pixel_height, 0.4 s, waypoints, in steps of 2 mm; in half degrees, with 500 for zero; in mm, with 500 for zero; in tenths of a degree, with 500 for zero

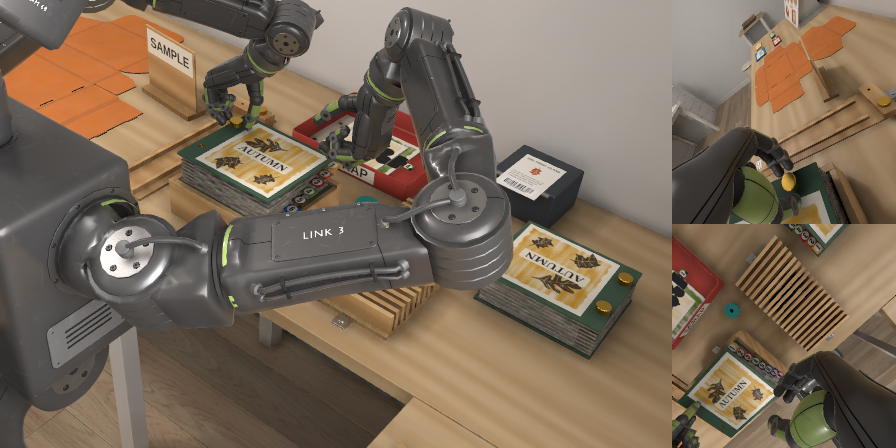R 31 611 987, -75 46 48, 39 89 -25, 21, tips 15 29 124, 24 64 125, 6 65 125, -10 40 66, -21 39 60. L -112 718 1181, 0 100 0, 88 0 -48, 27, tips 15 -26 124, 24 -68 125, 6 -68 126, -10 -40 66, -21 -40 59. Base. Camera 1632, 4 62 79, 100 -7 0

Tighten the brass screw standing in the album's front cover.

R326131510500500500499t500500500i500500499m500500500r500500499l500500500 L235118457500502500491t500496500i500505500m500506499r500500499l500500500 B500500500
